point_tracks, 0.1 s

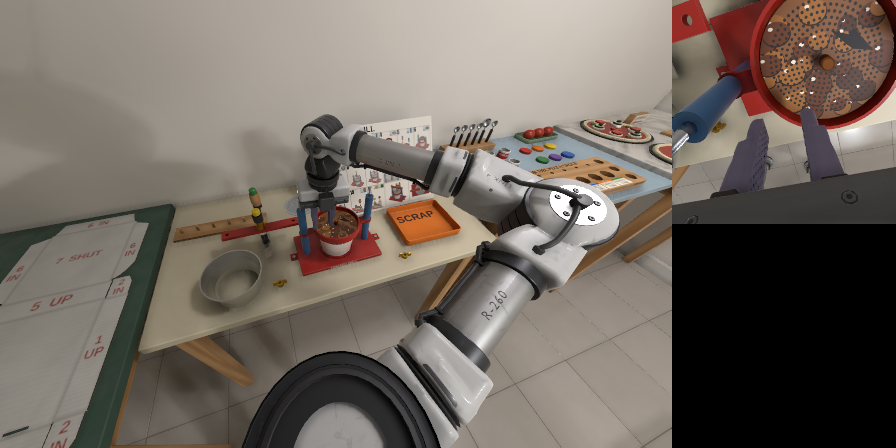R -33 -5 576, -4 70 72, 97 -15 20, 29. Camera 567, 0 -70 -71
0: (322.0, 182.3, 0.490)
1: (312.7, 222.4, 0.571)
2: (331.2, 219.5, 0.581)

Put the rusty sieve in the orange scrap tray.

0: (332.8, 172.0, 0.511)
1: (324.1, 212.5, 0.592)
2: (341.5, 208.7, 0.603)
